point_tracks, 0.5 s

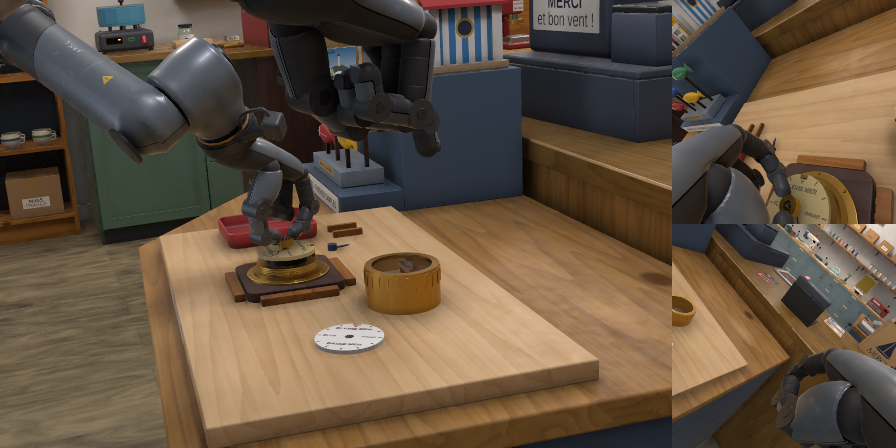R 14 -32 533, 14 94 31, 80 -29 53, 0, tips 35 77 95, 30 110 120, 6 40 65, -13 38 60. L -61 20 1042, 6 96 26, -50 25 -83, 4, tips 17 -31 107, 25 -59 108, 6 -44 64, -13 -42 57. Camera 1195, -7 -96 -26
0: (330.8, -45.2, 0.496)
1: (345.9, 172.8, 0.528)
2: (373.0, 163.9, 0.538)
3: (0.035, 0.077, 0.095)
4: (0.030, 0.110, 0.120)
5: (0.006, 0.040, 0.065)
6: (-0.013, 0.038, 0.060)
10: (273.6, 136.3, 1.011)
11: (275.6, 243.8, 1.032)
12: (287.3, 238.1, 1.052)
13: (0.017, -0.031, 0.107)
14: (0.025, -0.059, 0.108)
15: (0.006, -0.044, 0.064)
16: (-0.013, -0.042, 0.057)

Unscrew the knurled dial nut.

0: (332.0, -45.0, 0.496)
1: (346.9, 172.9, 0.528)
2: (374.0, 164.0, 0.539)
6: (-0.013, 0.037, 0.060)
10: (272.6, 137.7, 1.006)
11: (283.5, 244.8, 1.029)
12: (277.0, 240.5, 1.047)
13: (0.018, -0.037, 0.105)
14: (0.025, -0.052, 0.105)
15: (0.006, -0.045, 0.063)
16: (-0.013, -0.042, 0.056)
